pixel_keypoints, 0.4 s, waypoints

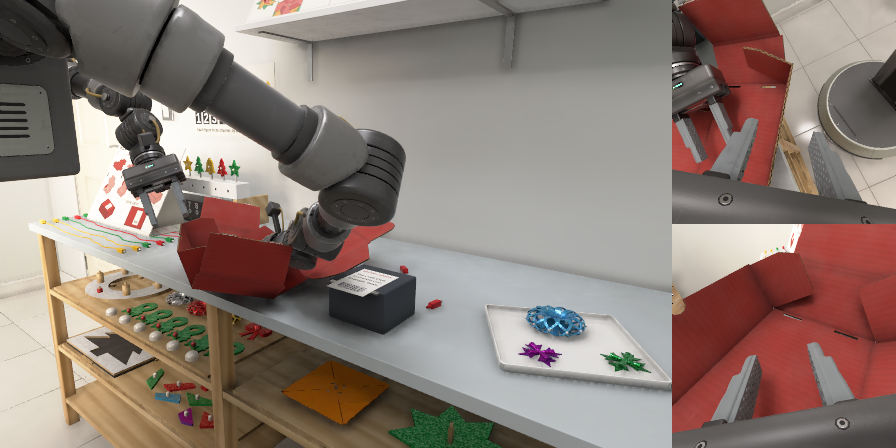R -222 70 984, -75 13 65, 63 -17 76, 46. L -339 -17 900, 40 88 -26, -91 36 -20, 50. Base. Camera 1149, 1 -97 -22

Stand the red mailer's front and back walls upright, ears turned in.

R435538500 L318421485318506484353487484 B500500500
